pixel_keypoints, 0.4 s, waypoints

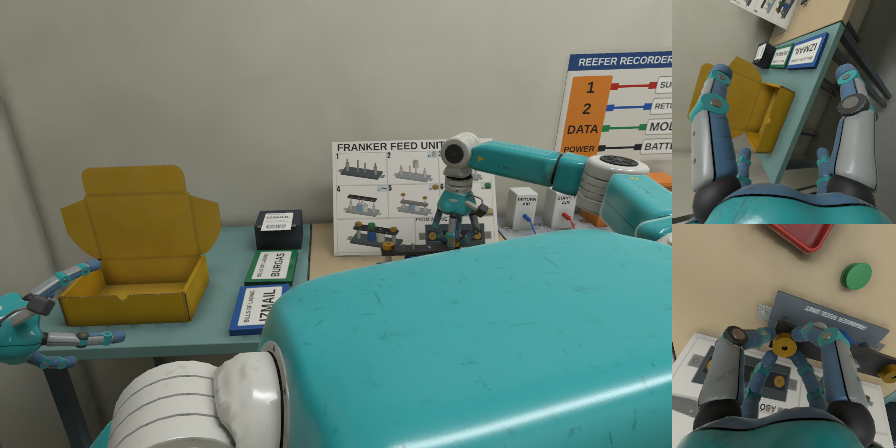R 274 38 1034, 4 92 40, -91 -14 40, 28, tips 0 -21 123, 20 0 123, 0 20 123, -20 0 122. L -355 126 617, 39 -1 92, 87 33 -36, 126, tips 0 73 123, 73 0 123, 0 -73 123, -73 0 123. Base. Camera 532, -3 -92 -40

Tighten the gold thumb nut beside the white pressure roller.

R620450501628524504604522498t500498500i504500501m500503500r497500501 L151664500 B500500500
